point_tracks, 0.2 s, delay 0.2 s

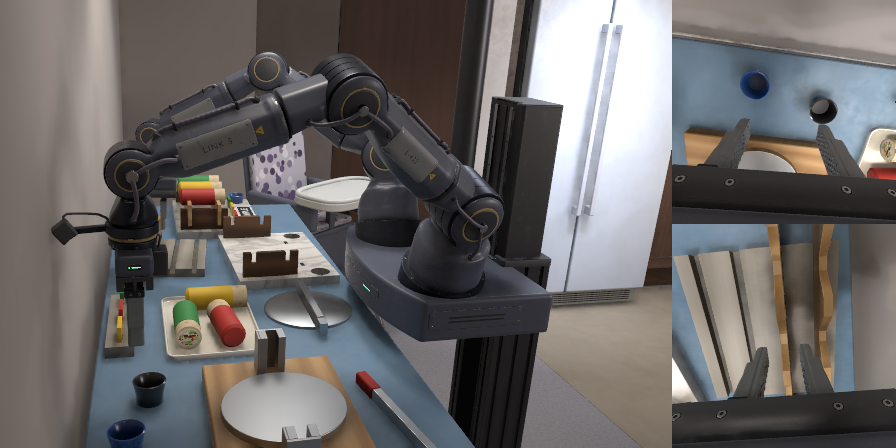R -449 0 1620, -6 96 29, -98 -1 -18, 32. L -283 142 925, -6 96 29, -31 -29 90, 69. Base. Camera 590, 6 -96 -29
0: (151.9, 175.6, 1.585)
1: (163.9, 223.2, 1.624)
2: (142.0, 223.1, 1.615)
10: (132.0, 242.7, 0.890)
11: (133.1, 310.5, 0.965)
12: (135.4, 337.8, 0.884)
base: (0.000, 0.000, 0.000)

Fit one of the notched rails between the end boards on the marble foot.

0: (152.7, 182.7, 1.590)
1: (164.4, 230.0, 1.629)
2: (142.6, 229.8, 1.620)
10: (131.9, 242.9, 0.890)
11: (133.0, 310.6, 0.965)
12: (135.3, 337.9, 0.884)
